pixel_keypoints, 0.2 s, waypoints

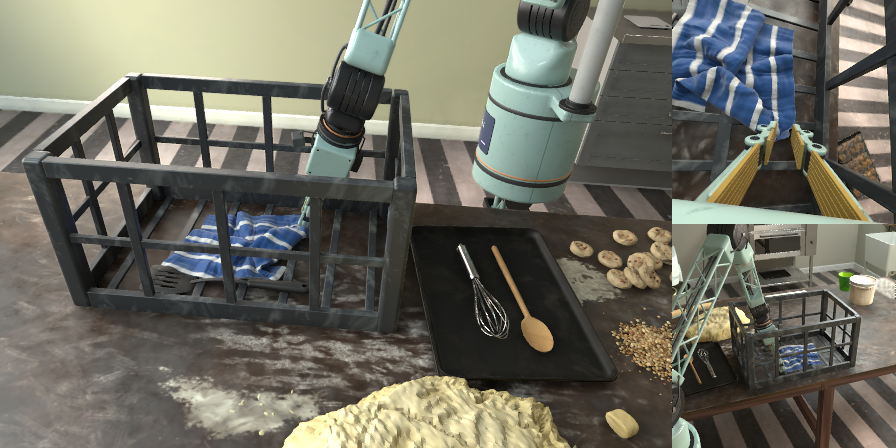R -61 -25 1147, -28 63 73, 14 -72 68, 30. Camera 691, 3 -81 -58

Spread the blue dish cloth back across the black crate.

R484408479468478480472455481
